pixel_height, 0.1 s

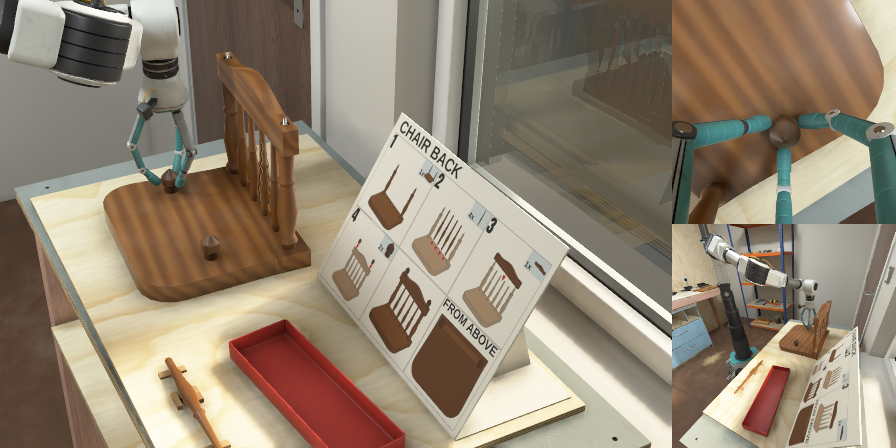R -293 947 1631, 0 100 0, -73 0 68, 32, tips 0 -22 199, 20 12 199, -19 11 199. Base. Camera 1018, 0 54 84, 100 0 0

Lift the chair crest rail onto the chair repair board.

R170177071500500500515t500492500i506504500m493504500 B500500500
